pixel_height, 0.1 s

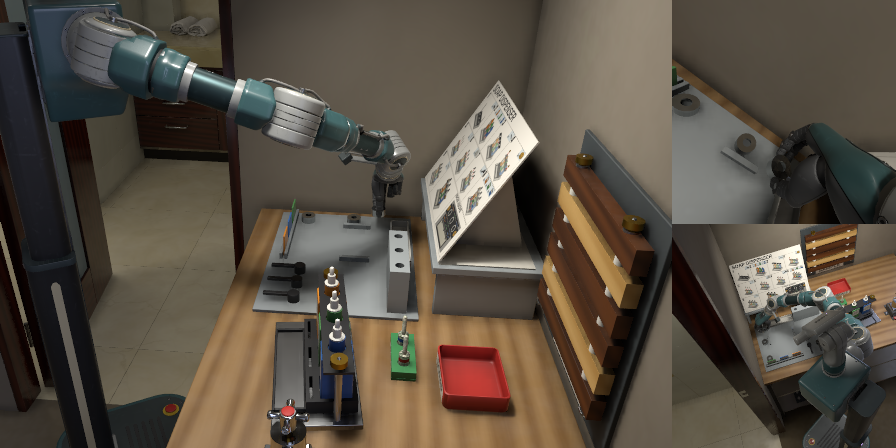R 126 685 1368, 0 100 0, 7 0 100, 28, tips 15 26 124, 24 70 125, 7 68 125, -9 40 59, -21 40 54. Base. Camera 750, 1 47 88, 100 -2 0

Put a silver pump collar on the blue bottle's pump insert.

R380192117501495500485t503523492i498487496m500489496r500501499l500501499 B500500500
